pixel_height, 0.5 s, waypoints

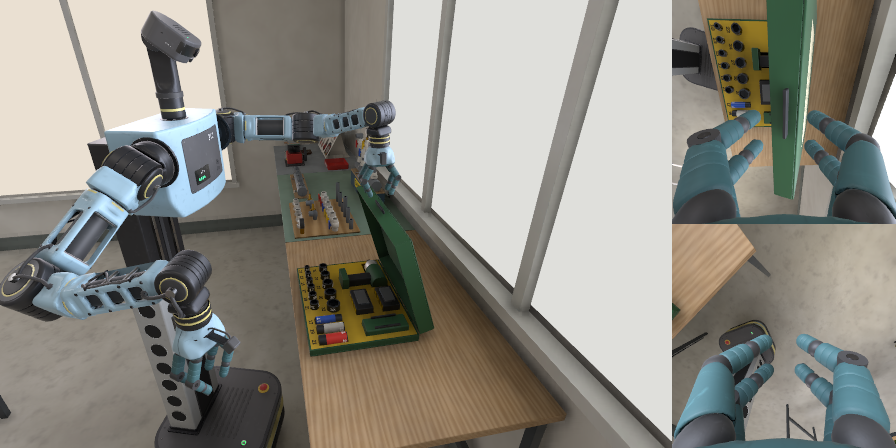R -243 552 477, 0 100 0, -46 0 -89, 24, tips 18 -20 131, 19 21 131, -19 20 131, -19 -20 131. L 125 400 1021, 4 100 0, 98 -4 18, 48, tips 19 32 131, 19 -32 131, -19 -32 131, -19 32 131. Base. Camera 812, 0 45 89, 100 1 0

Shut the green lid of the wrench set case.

R207374260500500500499i500500500m500500500r500500500 L381196386500500500499t500500500i500500500m500500500r500500500 B500500500
